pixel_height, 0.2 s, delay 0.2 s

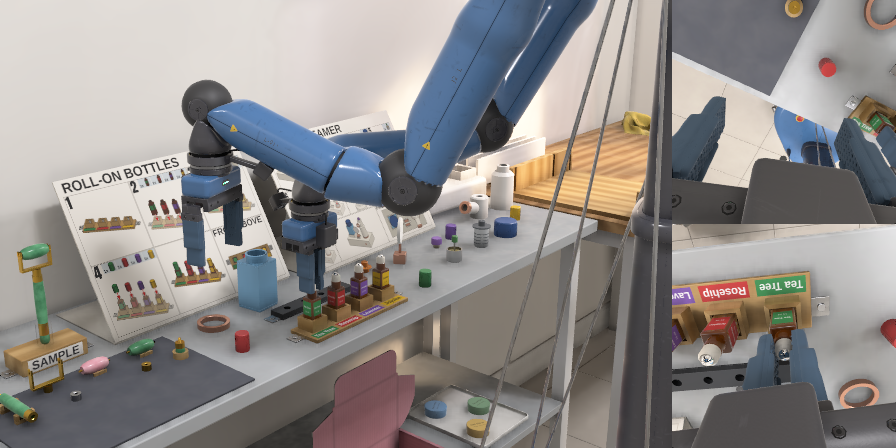R -51 590 1481, 0 100 0, -62 0 -79, 14. L -195 473 1345, 0 100 0, 45 0 90, 94. Base. Camera 681, 0 31 95, 100 1 0

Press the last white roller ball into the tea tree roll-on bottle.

R311292073500500500486 L214247207500500500500 B500500500
